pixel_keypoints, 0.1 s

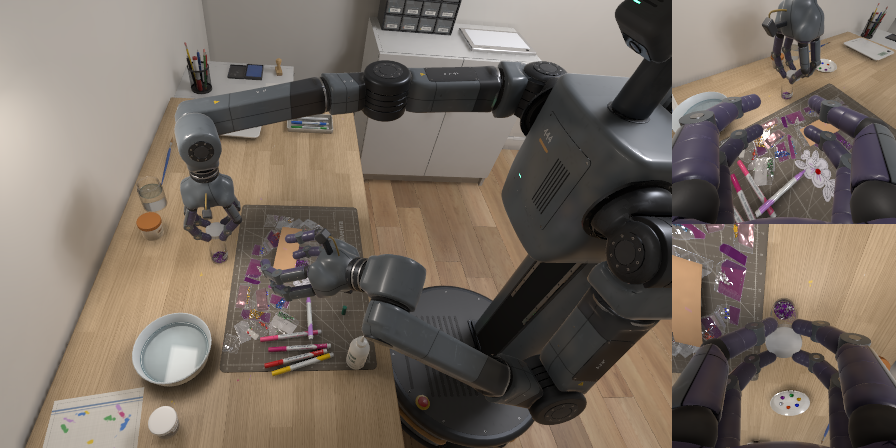R -295 12 961, -10 66 75, -97 11 -23, 16, tips 25 -16 174, 22 20 174, -22 19 174, -22 -20 174. L -106 73 807, -79 -8 61, 53 -59 60, 59, tips 22 39 176, 22 -39 176, -22 -38 176, -22 38 176. Camera 834, 10 -66 -74

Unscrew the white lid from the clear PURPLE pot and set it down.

R375440535385492528377492534t497526487i500462479m507462480r507538480 L493565501458534498437568503t500500500i500500500m500500500r500500500
